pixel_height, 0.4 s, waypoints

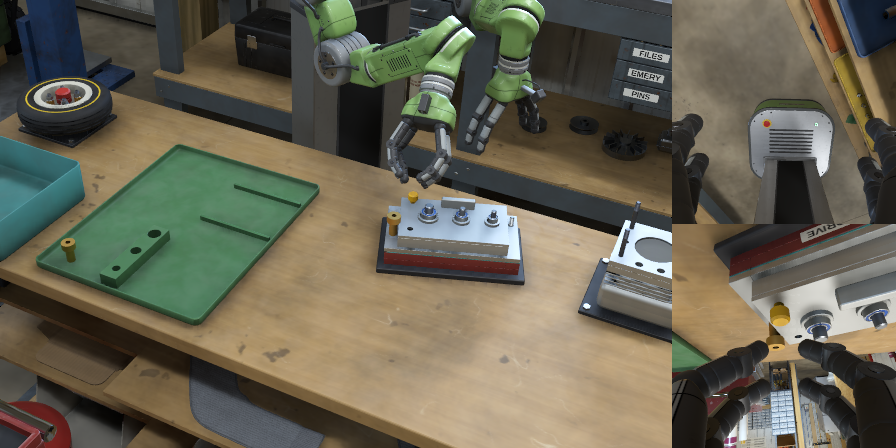R 152 848 1289, -25 70 -67, 91 -7 -42, 23, tips 18 -20 147, 18 20 147, -18 20 147, -18 -20 147. L 366 930 1579, 0 100 0, -84 0 -54, 126, tips 18 74 147, 18 -74 147, -18 -74 147, -18 74 147. Base. Camera 984, 1 60 80, 100 -2 0

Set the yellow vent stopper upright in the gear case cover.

R410178132544515477501t500500500i500500500m500500500r500500500 L502132054500500500500 B500500500
